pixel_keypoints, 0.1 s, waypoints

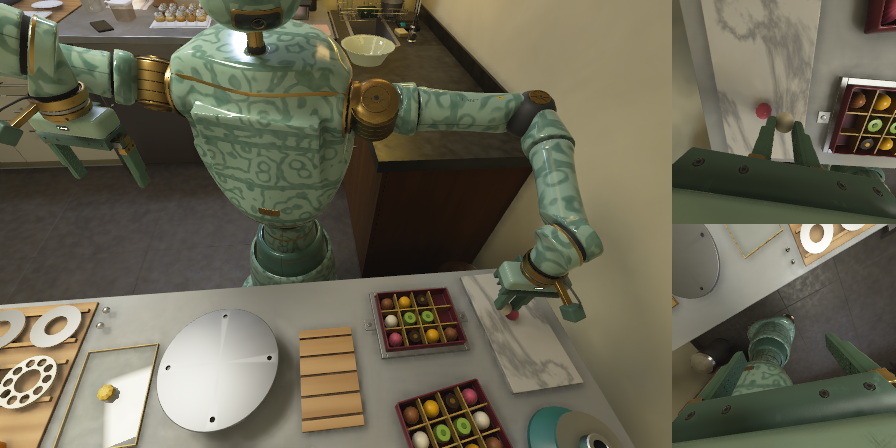R -397 -87 552, -4 66 75, -99 -14 7, 110. L 360 167 658, -4 66 75, -100 -6 0, 23. Base. Camera 659, 4 -66 -75

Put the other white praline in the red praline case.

R235331500310432501241418500 L673572496637617496655618497 B500500500
